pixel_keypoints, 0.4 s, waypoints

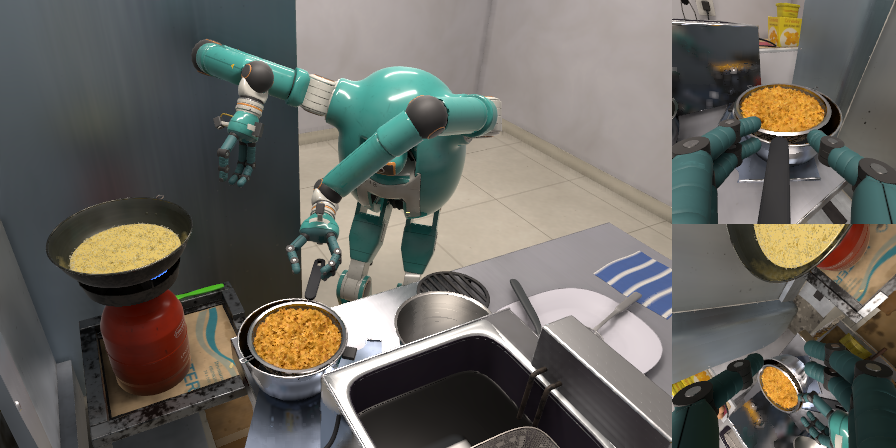R -236 -105 1201, -26 97 -2, 33 11 94, 39, tips 0 -29 146, 12 28 147, -12 28 147. L -54 99 1162, -15 76 -63, -99 -10 11, 45, tips 0 32 145, 12 -30 146, -12 -30 146. Camera 1641, 2 -84 -54

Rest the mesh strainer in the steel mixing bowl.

R408352500387425497402432503t500500500i500501500m500500500 L484534507459595507491601507t500500500i500500500m500500500
